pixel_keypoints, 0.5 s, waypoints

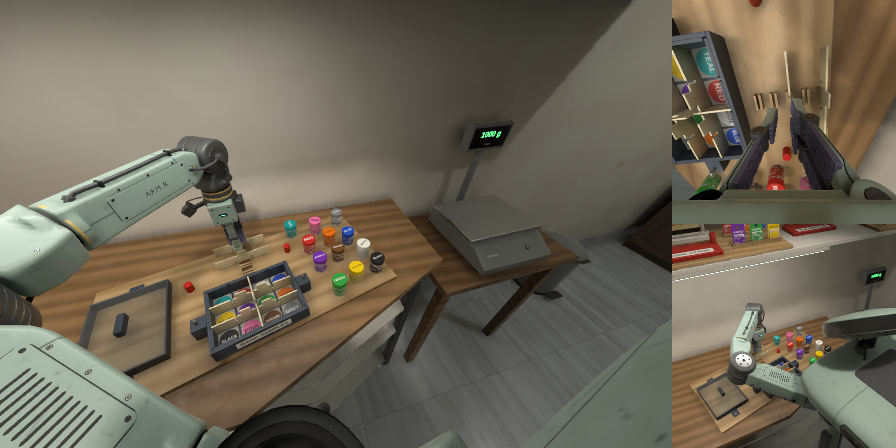R -271 48 615, 0 77 64, -36 -59 72, 16. Base. Camera 1355, 0 -77 -64

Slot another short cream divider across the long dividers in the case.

R388475529402532528401520524
